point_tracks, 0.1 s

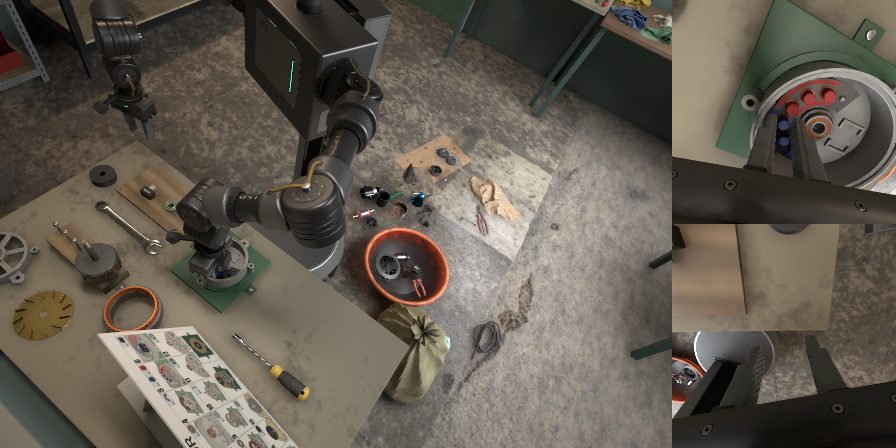R -569 -272 1130, -18 55 82, -90 -43 8, 43. L -310 120 986, -19 55 81, 37 -73 58, 17. Base. Camera 973, 18 -55 -81
0: (129.5, 96.0, 1.032)
1: (149.0, 133.9, 1.128)
2: (130.6, 125.2, 1.133)
10: (209.5, 246.7, 0.888)
11: (216.9, 264.6, 0.997)
12: (209.0, 276.1, 0.975)
base: (0.000, 0.000, 0.000)

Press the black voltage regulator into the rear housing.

0: (130.9, 111.0, 1.012)
1: (150.2, 148.7, 1.106)
2: (131.7, 139.4, 1.112)
10: (208.6, 239.1, 0.859)
11: (216.3, 258.3, 0.968)
12: (208.2, 270.0, 0.947)
